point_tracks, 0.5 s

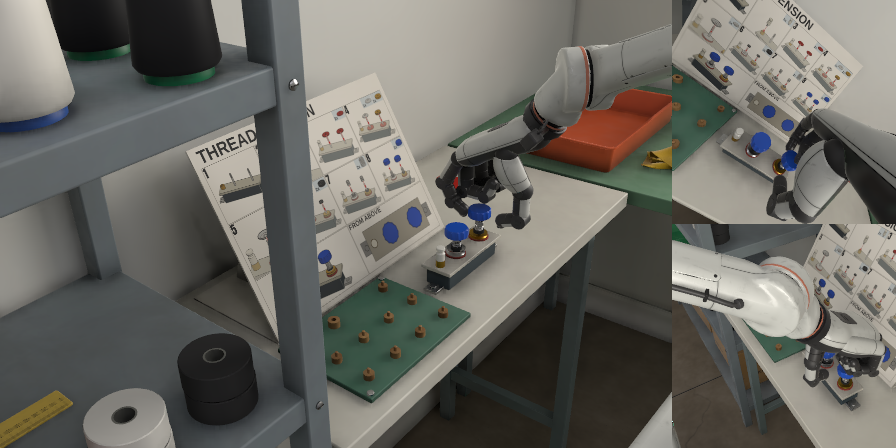R 239 -4 1194, 6 87 49, -75 -28 60, 29, tips 23 32 154, 23 104 157, 8 62 105, -14 56 92, -30 56 84. Base. Camera 656, -5 -88 -48
0: (485.6, 152.9, 1.135)
1: (495.9, 225.1, 1.179)
2: (469.4, 216.5, 1.208)
3: (0.023, 0.032, 0.154)
4: (0.023, 0.104, 0.157)
5: (0.008, 0.062, 0.105)
6: (-0.014, 0.056, 0.092)
7: (-0.030, 0.056, 0.084)
base: (0.000, 0.000, 0.000)

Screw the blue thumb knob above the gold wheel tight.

0: (490.5, 145.3, 1.160)
1: (499.3, 216.1, 1.204)
2: (475.3, 208.6, 1.231)
4: (0.024, 0.096, 0.155)
6: (-0.014, 0.057, 0.094)
